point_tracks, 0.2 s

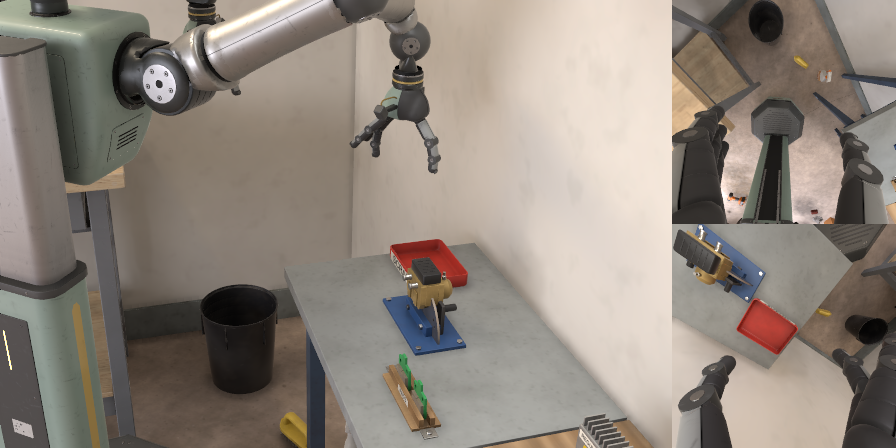R 134 -133 1691, -1 89 46, -82 -27 50, 113, tips 0 -67 145, 23 103 129, 0 64 147, -23 103 129. L -291 -315 1908, -1 89 45, 92 19 -35, 126, tips 0 76 145, 23 -74 147, 0 -74 147, -23 -74 147. Base. Camera 912, 1 -89 -46
0: (405.7, 98.2, 1.636)
1: (431.9, 163.9, 1.657)
2: (374.3, 148.3, 1.724)
3: (0.000, -0.067, 0.145)
4: (0.023, 0.103, 0.129)
5: (0.000, 0.064, 0.147)
6: (-0.023, 0.103, 0.129)
10: (202.1, 29.6, 1.854)
11: (233.7, 87.2, 1.883)
12: (177.4, 78.5, 1.934)
13: (0.000, 0.076, 0.145)
14: (0.023, -0.074, 0.147)
15: (0.000, -0.074, 0.147)
16: (-0.023, -0.074, 0.147)
base: (0.000, 0.000, 0.000)

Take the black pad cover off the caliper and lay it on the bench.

0: (413.6, 118.0, 1.591)
1: (432.3, 186.4, 1.608)
2: (388.7, 167.3, 1.684)
3: (0.000, -0.059, 0.145)
4: (0.023, 0.102, 0.129)
5: (0.000, 0.054, 0.147)
6: (-0.023, 0.102, 0.129)
10: (202.3, 29.6, 1.852)
11: (233.9, 87.3, 1.882)
12: (177.6, 78.4, 1.933)
